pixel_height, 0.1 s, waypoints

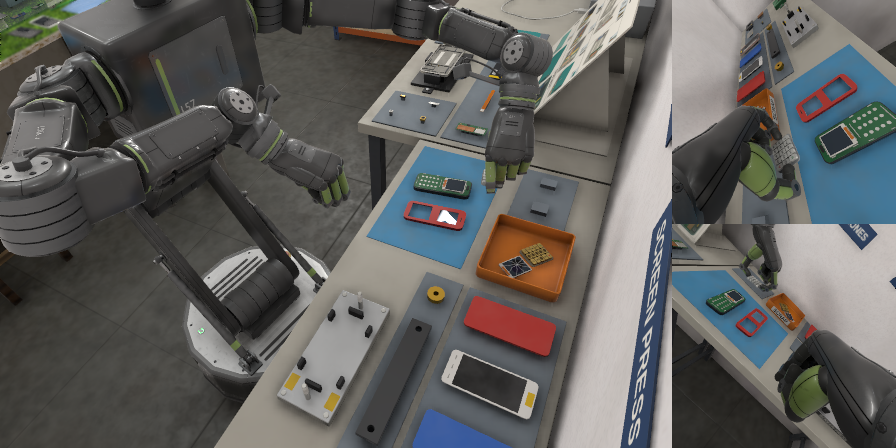R -58 562 578, 17 98 -4, 95 -17 -25, 0, tips 21 44 81, 17 48 124, 6 44 75, -10 40 66, -23 39 60. L 236 608 649, 1 100 -1, 34 0 94, 24, tips 17 -20 107, 17 -73 107, 6 -44 64, -10 -42 56, -22 -41 51. Base. Camera 655, -7 73 68, 100 9 0

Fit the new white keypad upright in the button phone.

R332201093500500499500t500500500i500500501m500500500r500500500l500500500 L475177046500549500485t500496498i501505498m500500500r500500500l500500500 B500500500
